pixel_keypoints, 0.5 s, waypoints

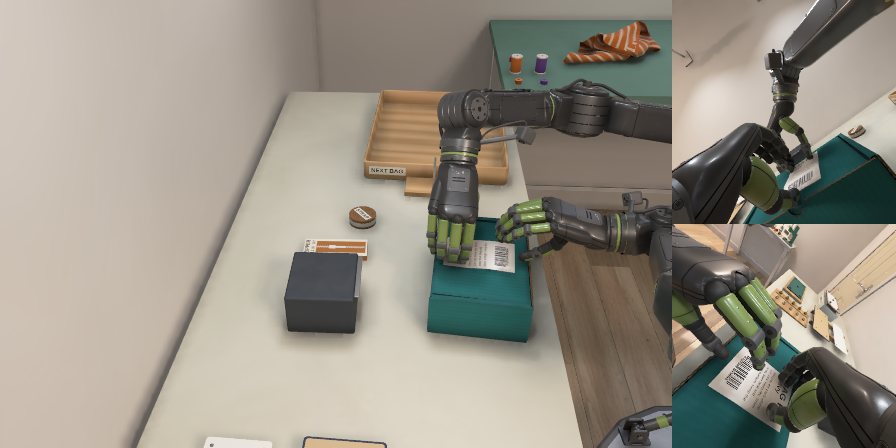R 206 38 1065, 2 81 58, -18 58 -80, 35, tips 19 22 125, 21 72 125, 4 72 125, -13 73 122, -27 75 110. L 289 27 1039, -72 46 51, 66 68 32, 49, tips 13 -13 124, 21 -77 125, 4 -76 126, -12 -77 122, -28 -80 109. Base. Camera 748, -4 -81 -58

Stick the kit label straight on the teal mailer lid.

R628447505621520507621553503t493499499i500500500m499501500r500500500l500501500 L750474494694545497671504502t502497500i500501500m500500500r500500499 B500500500
